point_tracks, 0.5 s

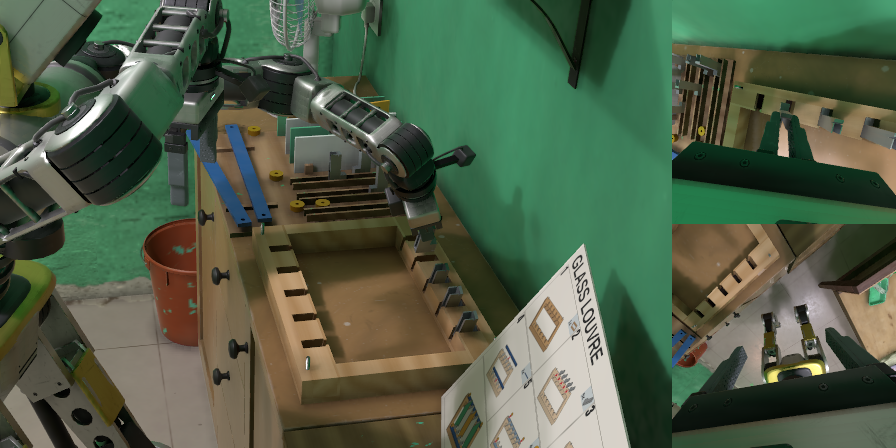R -177 -63 1328, -5 87 50, -18 48 -86, 110. L 140 7 1669, 20 53 83, 19 80 -56, 13. Base. Camera 941, 5 -87 -50
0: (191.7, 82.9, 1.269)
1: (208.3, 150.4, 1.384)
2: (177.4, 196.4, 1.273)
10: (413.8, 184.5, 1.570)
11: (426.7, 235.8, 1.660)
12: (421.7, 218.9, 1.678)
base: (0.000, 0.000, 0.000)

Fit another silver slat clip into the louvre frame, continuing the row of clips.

0: (191.6, 82.8, 1.269)
1: (208.2, 150.3, 1.384)
2: (177.3, 196.4, 1.273)
10: (420.0, 193.5, 1.563)
11: (431.6, 239.9, 1.658)
12: (428.5, 229.4, 1.669)
